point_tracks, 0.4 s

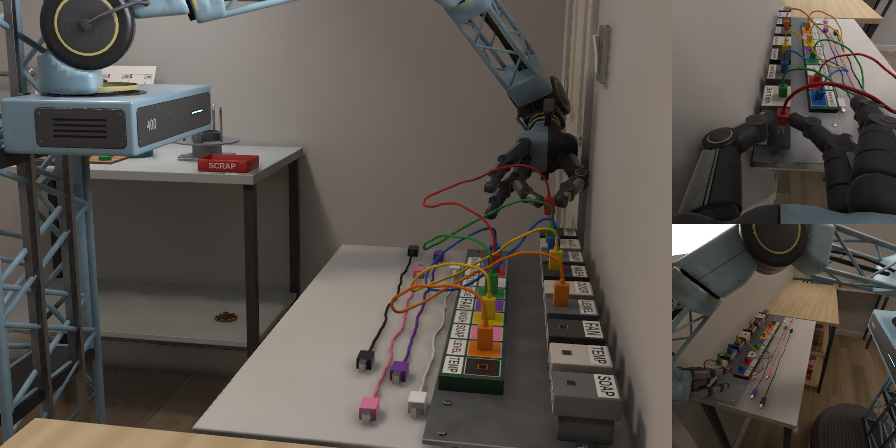R 360 -46 1471, -14 68 -72, -98 0 20, 13, tips 0 -21 176, 30 95 176, 0 15 178, -30 95 176. Base. Camera 394, 0 -97 -22
0: (544.6, 152.0, 1.558)
1: (556.8, 195.6, 1.468)
2: (536.8, 195.8, 1.475)
3: (0.000, -0.021, 0.176)
4: (0.030, 0.095, 0.176)
5: (0.000, 0.015, 0.178)
6: (-0.030, 0.095, 0.176)
base: (0.000, 0.000, 0.000)

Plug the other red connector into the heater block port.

0: (545.2, 157.5, 1.564)
1: (553.1, 199.9, 1.474)
2: (540.8, 199.7, 1.477)
3: (0.000, -0.015, 0.174)
4: (0.030, 0.094, 0.176)
5: (0.000, 0.007, 0.175)
